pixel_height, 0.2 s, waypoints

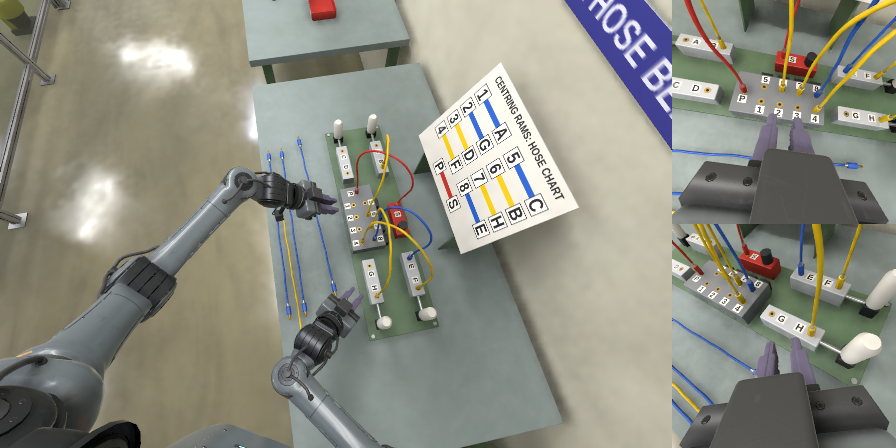R 52 840 112, 49 64 59, 77 0 -64, 20. L -12 790 363, 70 70 13, 18 0 -98, 20. Base. Camera 970, 0 93 36, 100 0 0

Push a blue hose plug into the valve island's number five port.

R353295131500500500500 L331205180500500500500 B505493542
